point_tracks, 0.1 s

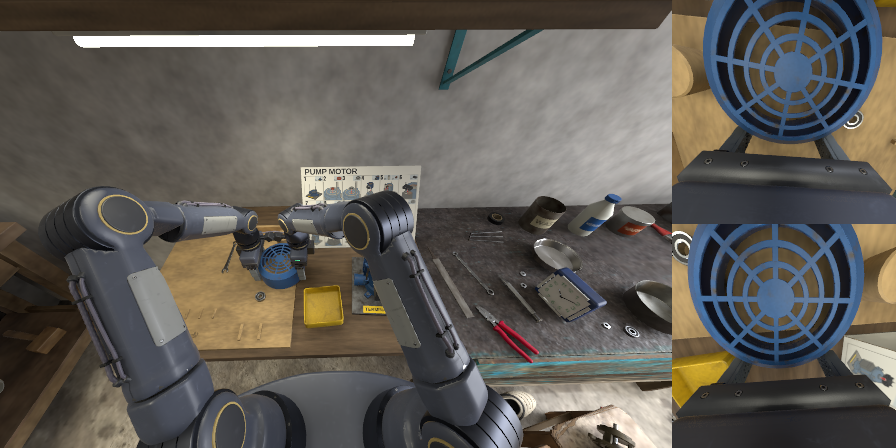R -112 139 797, 0 69 73, -3 -73 69, 85. L -259 143 795, 0 69 72, 3 72 -69, 81. Base. Camera 1576, 0 -69 -73
0: (297.9, 241.6, 0.710)
1: (301.1, 277.2, 0.761)
2: (303.0, 251.1, 0.833)
10: (249.9, 242.8, 0.708)
11: (256.2, 278.0, 0.761)
12: (262.0, 252.9, 0.830)
base: (0.000, 0.000, 0.000)

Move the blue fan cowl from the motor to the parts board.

0: (297.7, 241.7, 0.710)
1: (300.7, 279.9, 0.755)
2: (303.1, 249.0, 0.840)
10: (250.2, 243.0, 0.708)
11: (255.8, 281.3, 0.753)
12: (262.8, 250.4, 0.838)
